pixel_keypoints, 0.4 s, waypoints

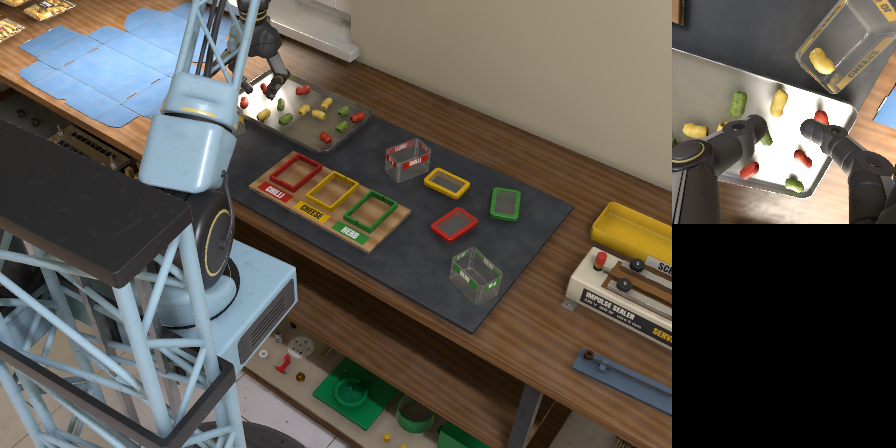R -178 -315 1771, 0 71 70, -92 -27 27, 33, tips 0 -29 176, 30 124 157, 0 27 178, -30 124 157. Base. Camera 1119, 0 -71 -70

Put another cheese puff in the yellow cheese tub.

R421238508433312505417299511t500500500i500500500m500500500r500500500 B500500500
